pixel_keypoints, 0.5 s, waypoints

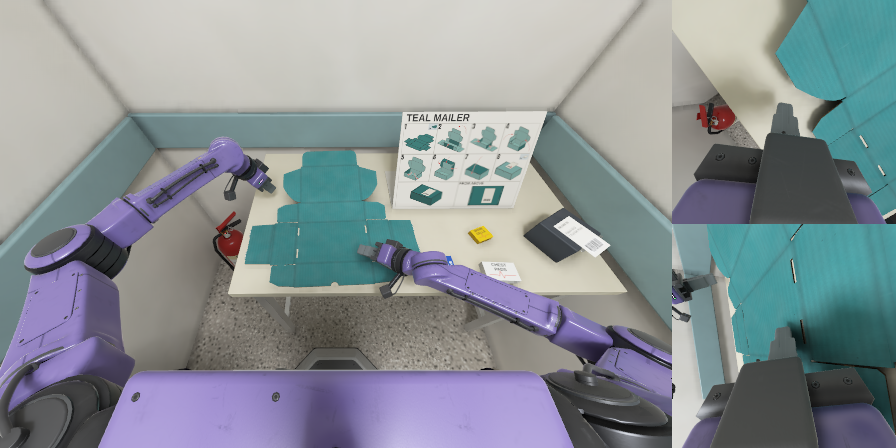R 80 78 668, -64 -12 76, 66 41 63, 0. L -222 -122 760, 27 26 93, 74 57 -37, 0. Base. Head 0 55. Camera 611, 0 -57 -82

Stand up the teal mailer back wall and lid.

R559555515524539515528542514 L410418565440437545435439547 B500500500
